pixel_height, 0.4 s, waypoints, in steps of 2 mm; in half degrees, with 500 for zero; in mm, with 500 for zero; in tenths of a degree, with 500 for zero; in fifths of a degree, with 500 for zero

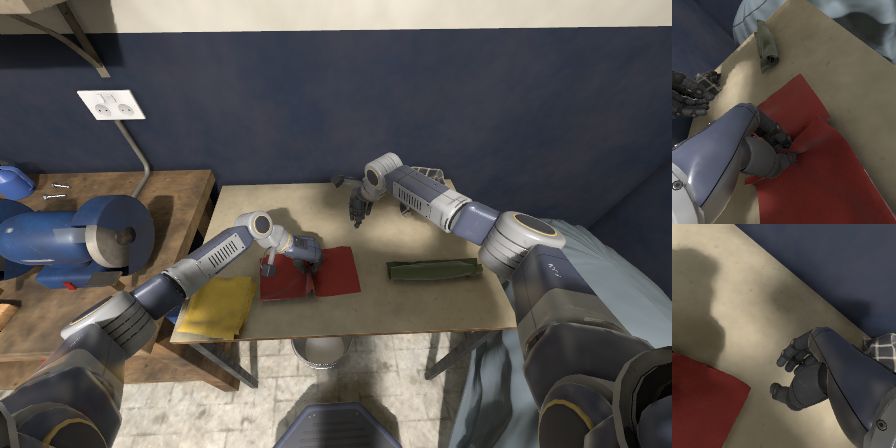R 60 616 530, -9 95 -29, -14 27 95, 24, tips 15 27 124, 21 66 125, 4 66 125, -12 67 122, -28 69 109. L -76 685 397, 0 100 0, -99 0 -15, 0, tips 16 -38 125, 22 -52 126, 3 -54 126, -13 -47 122, -28 -49 109. Base. Head -3 50. Camera 1504, 0 77 64, 100 0 0

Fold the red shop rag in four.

R355219444t500500500i500501500m500501500r500500500l499500500 L308266418500500500499t501478491i498512495m501508497r500500500l500500500 B500500500
